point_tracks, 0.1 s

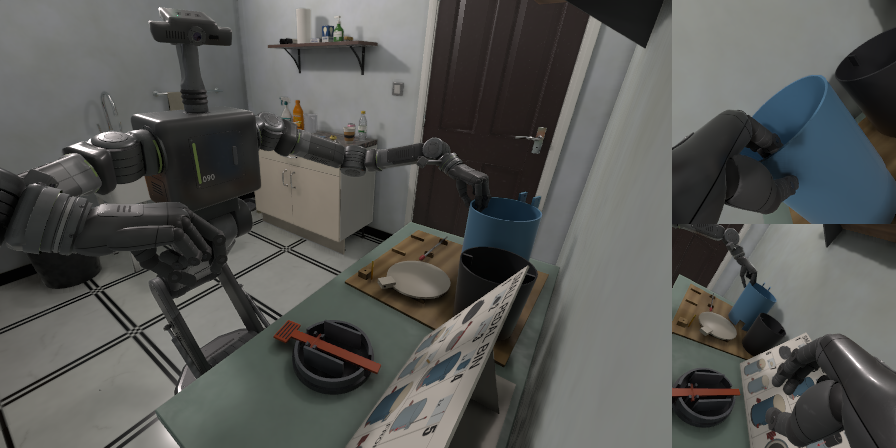R -181 61 425, 37 73 58, 81 -56 19, 21, tips 15 29 124, 23 65 126, 6 65 125, -10 40 66, -22 39 60. L 410 -45 934, 24 97 10, -55 5 84, 0, tips 15 -38 124, 23 -52 125, 7 -54 125, -10 -41 57, -22 -41 52. Base. Camera 1383, 1 -90 -44
0: (133.1, 198.6, 0.356)
1: (185.2, 277.7, 0.421)
2: (212.9, 259.5, 0.429)
3: (0.015, 0.029, 0.124)
4: (0.023, 0.065, 0.126)
5: (0.006, 0.065, 0.125)
6: (-0.010, 0.040, 0.066)
7: (-0.022, 0.039, 0.060)
10: (466.9, 167.1, 0.922)
11: (472.0, 207.8, 0.943)
12: (478.2, 207.2, 0.926)
13: (0.015, -0.038, 0.124)
14: (0.023, -0.052, 0.125)
15: (0.007, -0.054, 0.125)
16: (-0.010, -0.041, 0.057)
17: (-0.022, -0.041, 0.052)
base: (0.000, 0.000, 0.000)

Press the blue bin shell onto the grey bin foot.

0: (132.9, 198.6, 0.356)
1: (185.1, 277.6, 0.421)
2: (212.8, 259.4, 0.429)
3: (0.015, 0.029, 0.125)
7: (-0.021, 0.040, 0.059)
10: (466.9, 166.2, 0.922)
11: (472.1, 206.9, 0.942)
12: (478.3, 206.2, 0.925)
13: (0.018, -0.059, 0.115)
14: (0.021, -0.043, 0.122)
15: (0.006, -0.043, 0.119)
16: (-0.011, -0.042, 0.057)
17: (-0.022, -0.042, 0.051)
